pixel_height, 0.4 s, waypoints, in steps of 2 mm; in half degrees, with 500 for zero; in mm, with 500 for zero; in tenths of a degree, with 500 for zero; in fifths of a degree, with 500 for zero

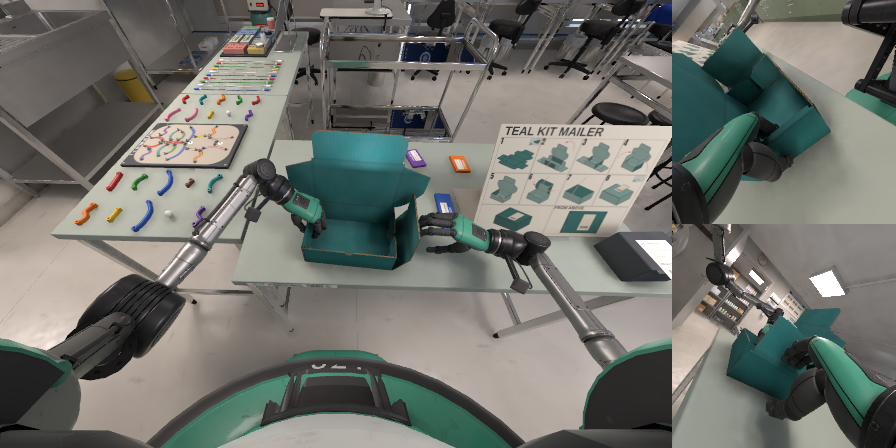R 230 495 303, -72 65 23, -62 -76 19, 64, tips 15 7 124, 21 86 125, 4 87 125, -12 88 121, -27 89 109. L -75 537 357, -1 100 0, -98 -1 18, 3, tips 15 -40 123, 22 -58 125, 4 -58 124, -13 -57 122, -27 -56 109. Base. Head 0 50. Camera 1344, 0 81 59, 100 0 0

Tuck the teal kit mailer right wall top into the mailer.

R416240424500500500501t500500500i500500500m500500500r500500500l500500500 L309232403500500500497t502468483i498519491m501508496r501505498l500500500 B500500500
